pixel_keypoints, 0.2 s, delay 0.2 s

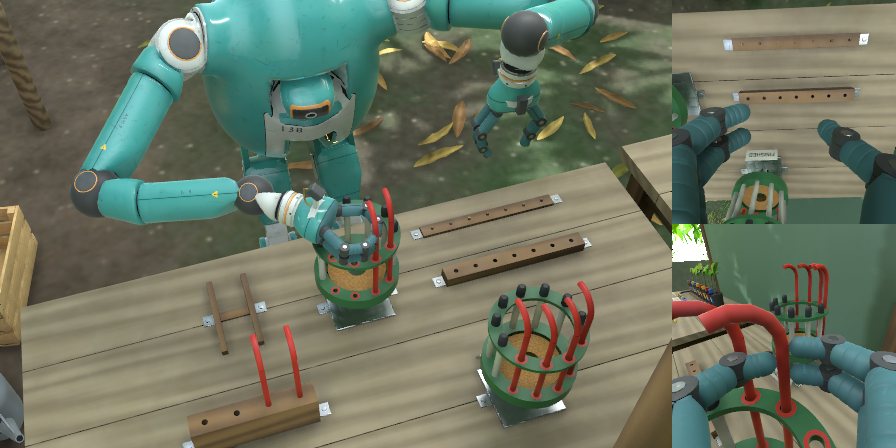R 72 27 1309, 92 33 -21, -39 71 -59, 9, tips 0 -14 129, 12 12 131, -12 12 131. L 305 -147 1405, 4 65 76, 98 -17 10, 56, tips 0 37 146, 12 -36 146, -12 -36 147. Base. Camera 1273, -4 -65 -76

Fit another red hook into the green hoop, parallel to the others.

R477488501546510503537536498t500495500i500507500m500507500 L676300500688372500646382500t500500500i500500500m500500500
